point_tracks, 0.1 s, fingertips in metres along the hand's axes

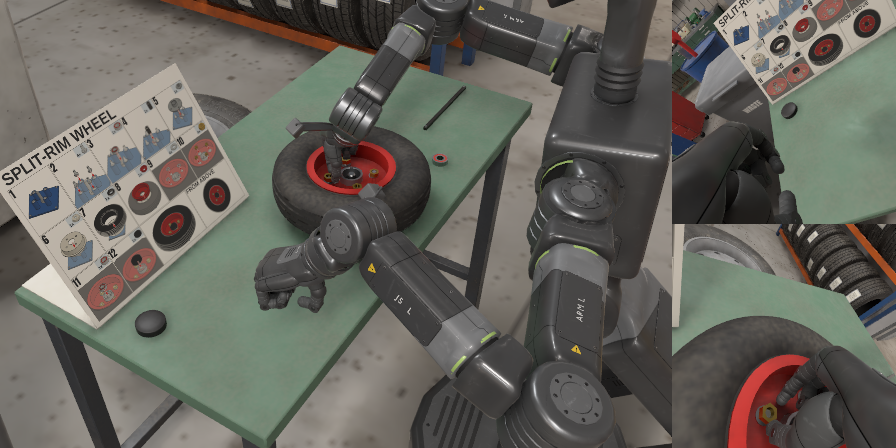R -6 -103 1410, -1 75 66, -21 -64 73, 9, tips 15 29 124, 15 61 125, 6 44 74, -10 40 66, -21 39 60. L -64 117 1032, 0 75 66, 92 26 -29, 9, tips 18 -30 106, 18 -65 108, 6 -43 74, -10 -40 66, -21 -39 59. Base. Camera 940, 0 -75 -66
0: (332.5, 118.8, 1.331)
1: (333.5, 175.0, 1.400)
2: (330.5, 166.4, 1.420)
3 thumb: (0.015, 0.029, 0.124)
4 index: (0.015, 0.061, 0.125)
5 middle: (0.006, 0.044, 0.074)
6 ring: (-0.010, 0.040, 0.066)
7 little: (-0.021, 0.039, 0.060)
10: (286.8, 243.1, 0.953)
11: (299.4, 307.0, 1.028)
12: (280.9, 301.1, 1.036)
13 thumb: (0.018, -0.030, 0.106)
14 index: (0.018, -0.065, 0.108)
15 middle: (0.006, -0.043, 0.074)
16 ring: (-0.010, -0.040, 0.066)
17 little: (-0.021, -0.039, 0.059)
base: (0.000, 0.000, 0.000)

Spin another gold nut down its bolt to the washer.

0: (326.0, 118.6, 1.331)
1: (327.4, 174.6, 1.400)
2: (324.5, 166.3, 1.420)
3 thumb: (0.015, 0.031, 0.124)
4 index: (0.015, 0.062, 0.125)
5 middle: (0.007, 0.044, 0.074)
7 little: (-0.021, 0.039, 0.059)
10: (286.9, 243.0, 0.953)
11: (299.7, 307.0, 1.029)
12: (281.0, 301.0, 1.037)
14 index: (0.018, -0.064, 0.108)
17 little: (-0.022, -0.039, 0.059)
